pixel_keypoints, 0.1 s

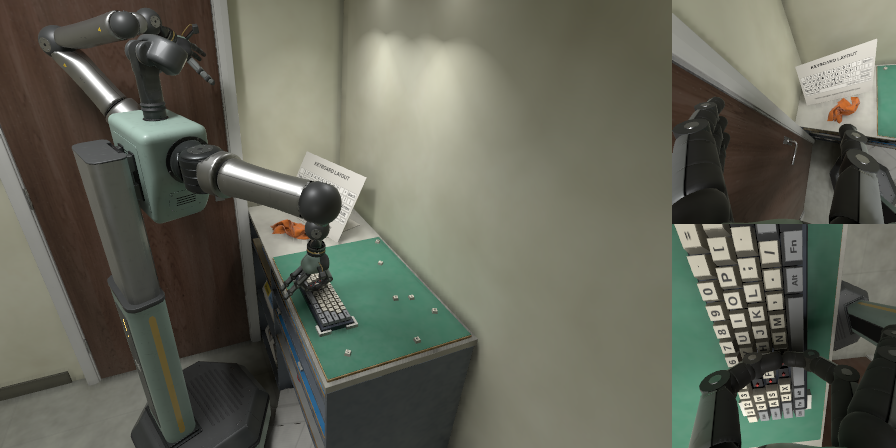R -74 220 1297, -7 89 46, -93 11 -35, 0, tips 0 -10 129, 23 102 129, 0 6 131, -23 102 129. L -470 -553 1389, 44 27 86, 47 75 -47, 126, tips 0 76 145, 23 -74 147, 0 -74 147, -23 -74 147. Base. Camera 871, 2 -88 -48

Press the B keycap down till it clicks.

R479552500t500504500i500500500m500499500r500500500 L342235500374285500362251500 B500500500
